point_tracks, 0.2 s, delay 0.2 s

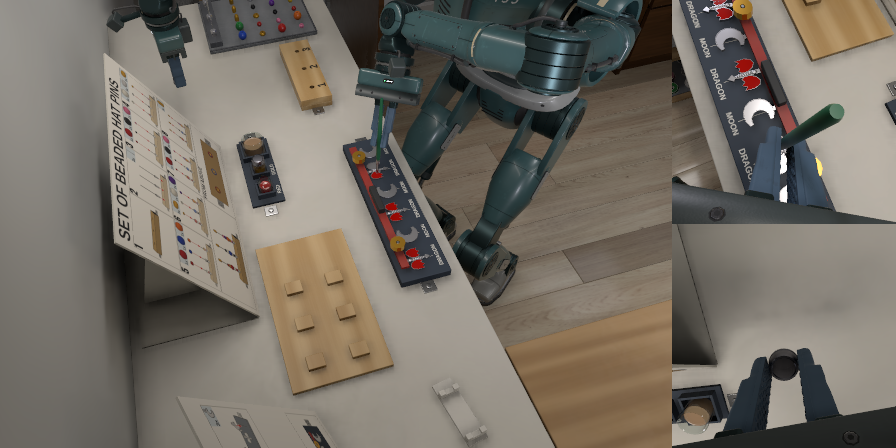R -319 -299 1184, 2 63 78, -37 -72 59, 24. L 80 -153 1072, -16 95 28, -96 -22 19, 7. Base. Camera 843, -3 -63 -78
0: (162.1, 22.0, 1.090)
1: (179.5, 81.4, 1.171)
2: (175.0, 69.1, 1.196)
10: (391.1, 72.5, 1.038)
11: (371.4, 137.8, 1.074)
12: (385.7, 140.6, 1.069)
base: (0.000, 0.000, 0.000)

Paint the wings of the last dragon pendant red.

0: (162.2, 22.1, 1.090)
1: (179.2, 80.5, 1.173)
2: (175.3, 70.0, 1.195)
10: (392.2, 73.7, 1.038)
11: (374.8, 139.4, 1.074)
12: (385.7, 141.5, 1.070)
